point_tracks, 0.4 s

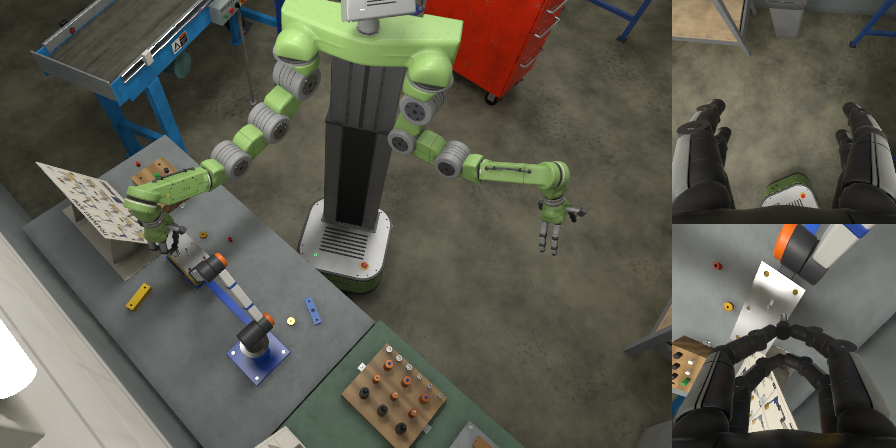R -525 63 1414, -4 50 86, -20 84 -50, 11, tips 19 -14 146, 18 13 146, -18 5 144, -18 -5 143. L 718 31 1457, 39 68 62, -61 69 -38, 126, tips 18 74 147, 18 -74 147, -18 -74 147, -18 74 147. Base. Camera 1505, 4 -51 -86
0: (155.8, 224.0, 1.310)
1: (169.2, 239.0, 1.421)
2: (165.4, 247.6, 1.406)
3: (0.019, -0.014, 0.146)
4: (0.018, 0.013, 0.146)
5: (-0.018, 0.005, 0.144)
6: (-0.018, -0.005, 0.143)
10: (554.2, 206.5, 1.382)
11: (547.6, 248.8, 1.429)
12: (567.0, 217.0, 1.484)
13: (0.018, 0.074, 0.147)
14: (0.018, -0.074, 0.147)
15: (-0.018, -0.074, 0.147)
16: (-0.018, 0.074, 0.147)
base: (0.000, 0.000, 0.000)

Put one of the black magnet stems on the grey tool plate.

0: (165.1, 235.7, 1.312)
1: (177.5, 251.5, 1.420)
2: (174.7, 257.0, 1.410)
3: (0.019, 0.003, 0.138)
4: (0.018, -0.013, 0.133)
5: (-0.018, -0.013, 0.134)
6: (-0.018, 0.012, 0.134)
10: (554.3, 206.6, 1.382)
11: (547.6, 248.9, 1.429)
12: (567.0, 217.1, 1.484)
